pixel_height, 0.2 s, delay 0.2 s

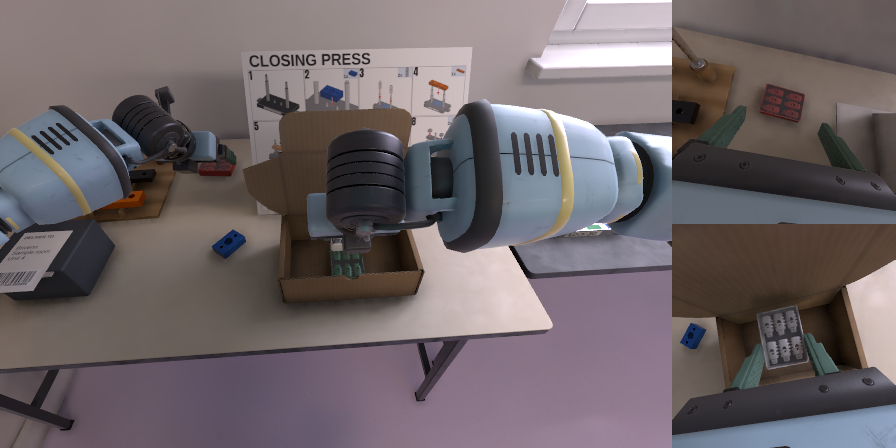R 19 358 320, -3 87 50, 100 0 7, 55. L -279 397 563, -1 74 67, 100 0 1, 101. Base. Camera 462, 0 73 68, 100 0 0

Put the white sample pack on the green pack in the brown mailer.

R347236086500500500491 L208159053500503501500
